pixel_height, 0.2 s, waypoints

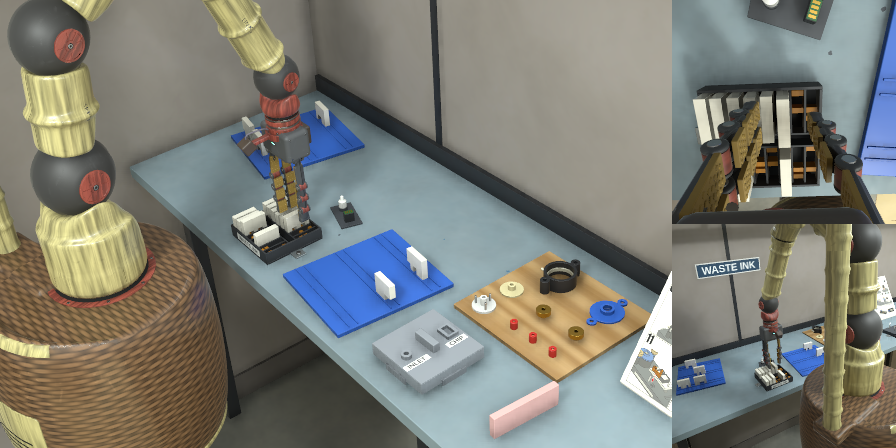R -184 1101 1655, 0 100 0, 58 0 -82, 45. Base. Camera 1171, -5 57 82, 100 9 0

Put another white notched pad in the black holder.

R294202076500500500499 B500500500
